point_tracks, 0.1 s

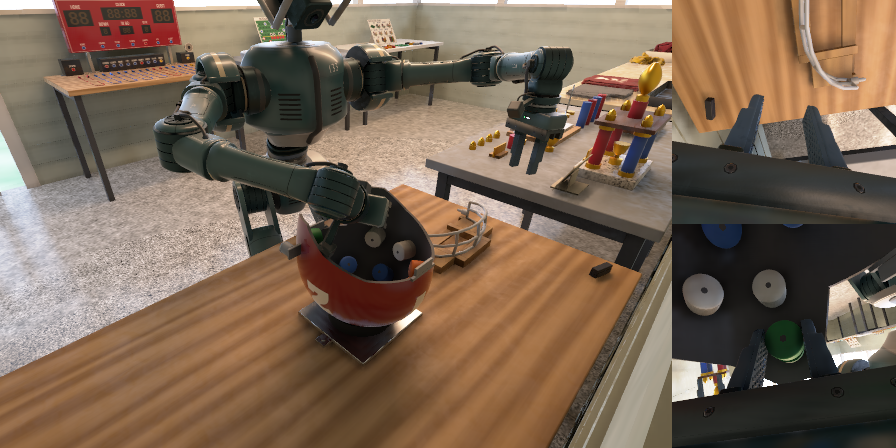R 62 -15 732, 31 14 94, -92 -21 34, 34. L 417 -132 846, -1 86 50, -36 -47 81, 40. Base. Camera 556, 0 -86 -51
0: (349.9, 203.8, 0.620)
1: (380.5, 218.2, 0.723)
2: (353.9, 212.6, 0.742)
10: (537.1, 109.0, 0.786)
11: (512.3, 159.2, 0.871)
12: (532.9, 168.6, 0.822)
base: (0.000, 0.000, 0.000)

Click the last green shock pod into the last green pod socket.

0: (351.4, 201.8, 0.624)
1: (373.5, 214.4, 0.733)
2: (363.5, 212.3, 0.740)
10: (537.1, 109.0, 0.786)
11: (512.4, 159.2, 0.871)
12: (532.8, 168.6, 0.822)
